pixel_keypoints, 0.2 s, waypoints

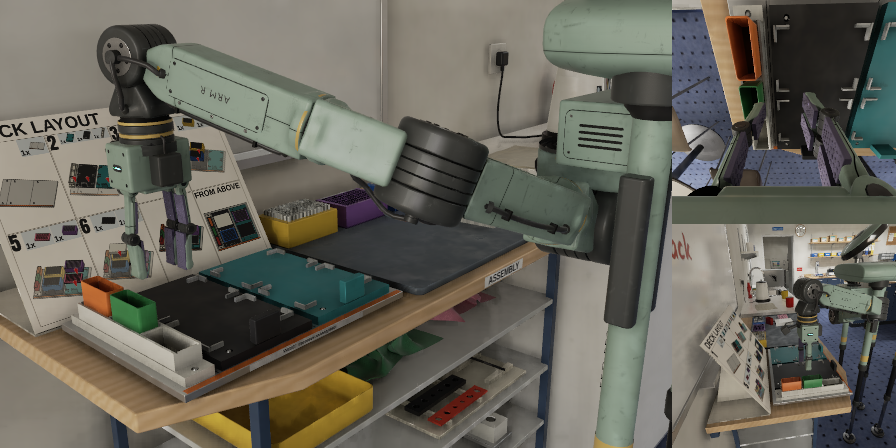R -220 42 870, 2 96 29, 70 -22 68, 44. Base. Camera 403, -2 -96 -29

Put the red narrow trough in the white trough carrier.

R353392558340534559381517553 B500500500
